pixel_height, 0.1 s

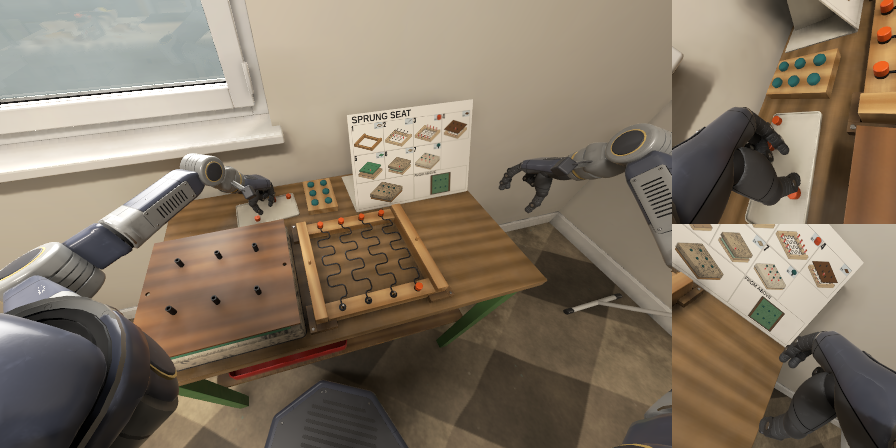R 467 439 462, 0 100 0, -25 0 97, 72, tips 15 3 125, 23 90 126, 6 91 126, -10 40 66, -21 39 60. L -218 545 526, 0 100 0, -56 0 -83, 14, tips 15 -27 124, 15 -68 126, 6 -43 74, -9 -40 66, -21 -39 59. Base. Head 11 50. Camera 611, 0 77 64, 100 0 0

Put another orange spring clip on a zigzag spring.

R516195172500500500501t500500500i500500500m500500500r500500499l500500500 L257208054500500500501t500500500i500500500m500500500r500501499l500500500 B500500500
